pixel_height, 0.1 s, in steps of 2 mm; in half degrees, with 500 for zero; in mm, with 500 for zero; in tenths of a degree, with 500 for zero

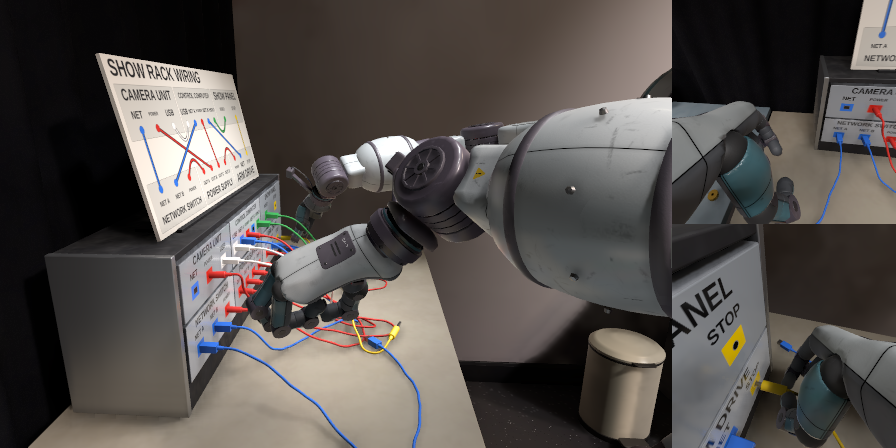R -129 401 1281, -45 88 -12, 8 17 98, 0, tips 20 44 132, 27 68 135, 9 56 79. L -41 274 528, -16 88 44, 94 0 34, 21, tips 24 -29 133, 25 -87 135, 9 -54 92. Base. Camera 1275, 0 26 97, 100 1 0

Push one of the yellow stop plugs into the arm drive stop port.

R289241437500501500501t507525486i505476484m500500500 L304324500500500500501t501499500i500499500m500500500 B500500500
